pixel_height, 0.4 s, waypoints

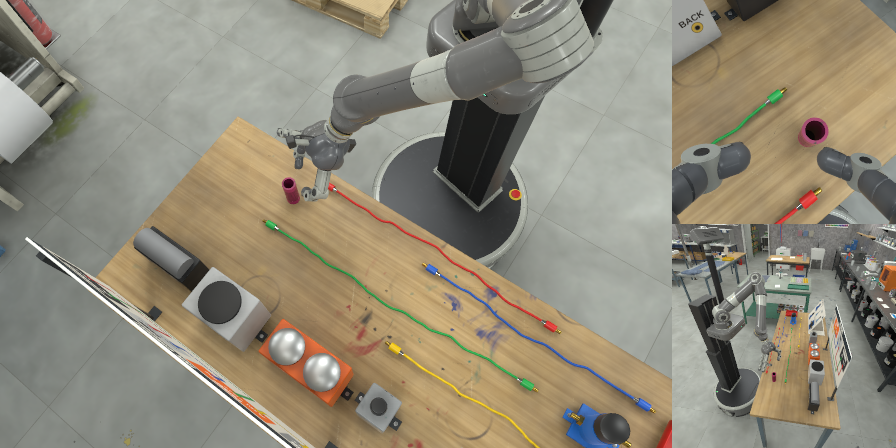R -154 1130 581, -51 84 -17, -26 5 97, 54, tips 0 -40 163, 30 124 157, 0 38 166, -30 124 157. Base. Camera 1297, -6 92 38, 100 7 0

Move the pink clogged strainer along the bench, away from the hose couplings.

R288177142497454520501t500499500i500500500m500500500r500500500 B500500500
